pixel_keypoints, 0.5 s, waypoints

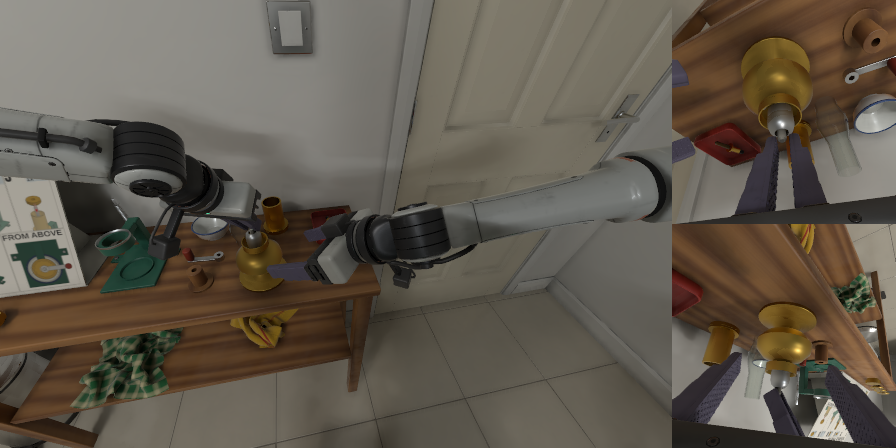R -81 55 474, -70 17 69, -51 55 -66, 100. L -177 0 506, 7 26 96, -99 -8 9, 14. Camera 481, 0 -76 -65

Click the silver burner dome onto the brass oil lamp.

R501530497475514497437572497 L383468496399495500428499494
